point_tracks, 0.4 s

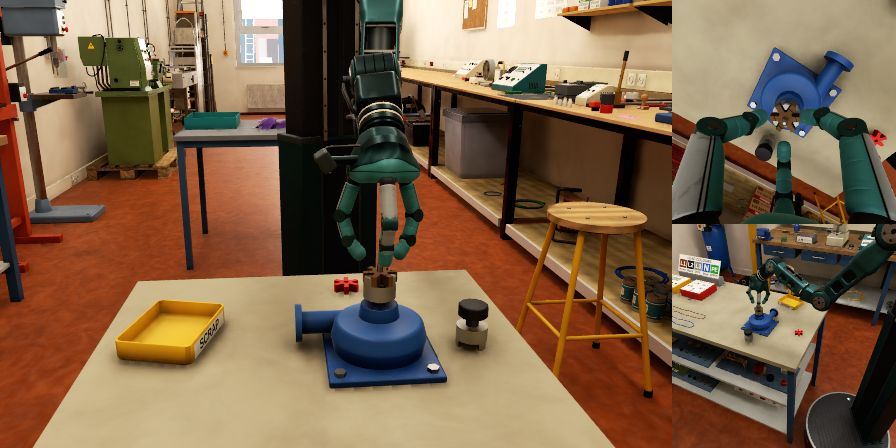R 60 35 765, 0 99 14, -8 -14 99, 45, tips 0 -31 152, 26 15 153, -26 15 153. Base. Camera 403, 0 -96 -29
0: (381.5, 158.6, 0.748)
1: (384.3, 254.2, 0.733)
2: (376.4, 245.3, 0.796)
3: (0.000, -0.031, 0.152)
4: (0.026, 0.015, 0.153)
5: (-0.026, 0.015, 0.153)
base: (0.000, 0.000, 0.000)

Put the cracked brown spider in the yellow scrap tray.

0: (381.5, 180.6, 0.736)
1: (382.7, 275.3, 0.747)
2: (377.0, 262.4, 0.793)
3: (0.000, -0.023, 0.152)
4: (0.018, 0.011, 0.153)
5: (-0.018, 0.011, 0.153)
